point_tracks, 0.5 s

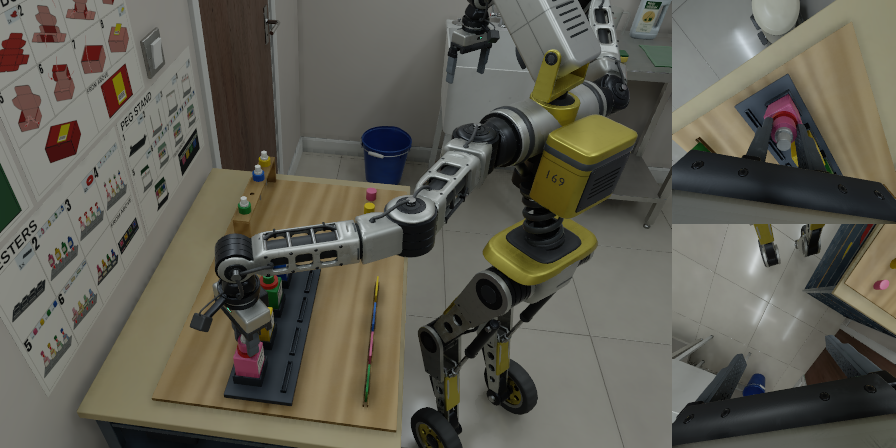R 360 -417 1458, -2 77 64, -82 35 -45, 110. L -162 213 954, -2 77 64, -63 -51 58, 31. Base. Camera 899, 2 -77 -64
0: (473.0, 29.0, 1.381)
1: (481.1, 67.4, 1.487)
2: (447.7, 77.7, 1.429)
10: (239.4, 295.7, 0.877)
11: (238.2, 331.6, 0.969)
12: (253.3, 349.7, 0.939)
base: (0.000, 0.000, 0.000)

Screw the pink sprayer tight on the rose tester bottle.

10: (239.4, 295.7, 0.877)
11: (235.5, 328.0, 0.975)
12: (256.3, 353.7, 0.932)
